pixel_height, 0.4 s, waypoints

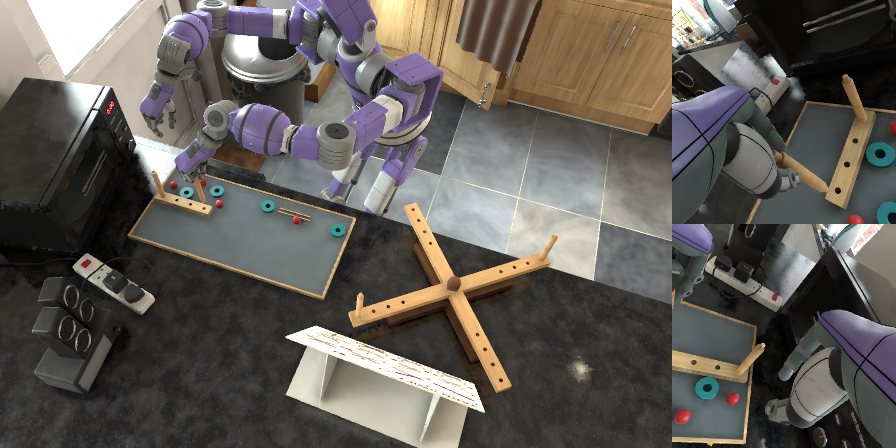R -468 1128 1093, 1 100 1, -64 1 -77, 14, tips 15 27 125, 15 67 126, 7 43 74, -10 40 66. L -373 1169 950, 0 100 0, 86 0 51, 3, tips 15 -34 124, 16 -59 125, 6 -45 63, -10 -42 56. Base. Camera 1345, 1 82 57, 100 -1 0

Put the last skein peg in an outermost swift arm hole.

R151158179500499500501t500500500i500500500m500500500r500500500 L227187186500501500497t501490497i502509497m500500500r500500500 B500500500
